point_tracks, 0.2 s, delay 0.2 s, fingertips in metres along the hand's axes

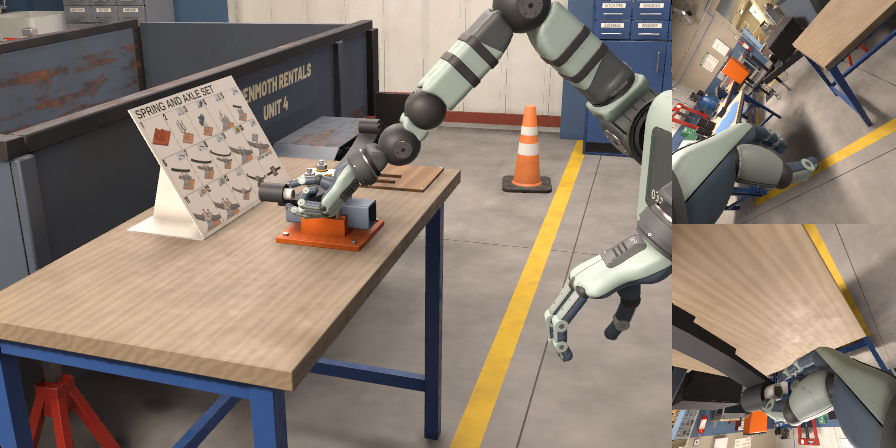R -72 -48 1390, -95 -7 30, -15 96 -23, 16, tips 13 19 105, 13 59 105, 5 36 62, -8 34 55. L 260 116 804, 3 94 34, 100 0 -9, 40, tips 37 -22 103, 17 -75 105, 6 -75 107, -11 -74 102. Base. Camera 1388, -3 -94 -34
0: (360.0, 199.5, 1.354)
1: (294.4, 184.8, 1.394)
2: (291.0, 204.9, 1.386)
3 thumb: (0.013, 0.019, 0.105)
4 index: (0.013, 0.059, 0.105)
5 middle: (0.005, 0.036, 0.062)
6 ring: (-0.008, 0.034, 0.055)
10: (607.6, 227.0, 0.763)
11: (628.5, 341.0, 0.801)
12: (566.3, 340.0, 0.807)
13 thumb: (0.037, -0.022, 0.103)
14 index: (0.017, -0.075, 0.105)
15 middle: (0.006, -0.075, 0.107)
16 ring: (-0.011, -0.074, 0.102)
base: (0.000, 0.000, 0.000)

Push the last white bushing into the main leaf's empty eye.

0: (370.6, 193.0, 1.345)
1: (304.3, 178.5, 1.385)
2: (301.0, 198.6, 1.377)
4 index: (0.012, 0.059, 0.105)
10: (607.8, 227.1, 0.763)
11: (628.7, 341.2, 0.801)
12: (566.6, 340.2, 0.807)
14 index: (0.016, -0.074, 0.105)
15 middle: (0.006, -0.074, 0.107)
16 ring: (-0.011, -0.075, 0.103)
